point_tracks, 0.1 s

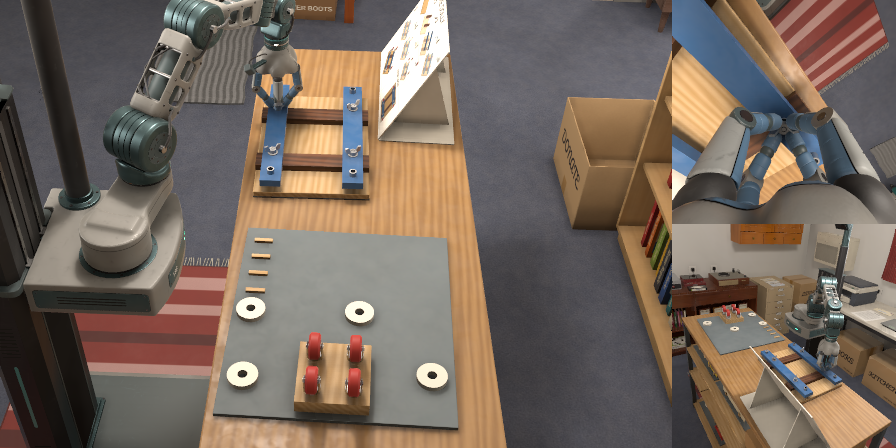R -146 -311 2198, -3 74 67, -9 -67 74, 14, tips 0 -17 157, 18 0 158, 0 16 159, -18 0 158. Base. Camera 1308, 2 -75 -67
0: (275.9, 57.9, 2.118)
1: (277.1, 103.3, 2.185)
2: (276.4, 95.7, 2.210)
3: (0.000, -0.017, 0.157)
4: (0.018, 0.000, 0.158)
5: (0.000, 0.016, 0.159)
6: (-0.018, 0.000, 0.158)
base: (0.000, 0.000, 0.000)

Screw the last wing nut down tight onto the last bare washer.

0: (276.0, 58.1, 2.117)
1: (275.4, 101.7, 2.190)
2: (278.5, 97.5, 2.204)
3: (0.000, -0.011, 0.154)
4: (0.006, 0.000, 0.152)
5: (0.000, 0.005, 0.152)
6: (-0.005, 0.000, 0.152)
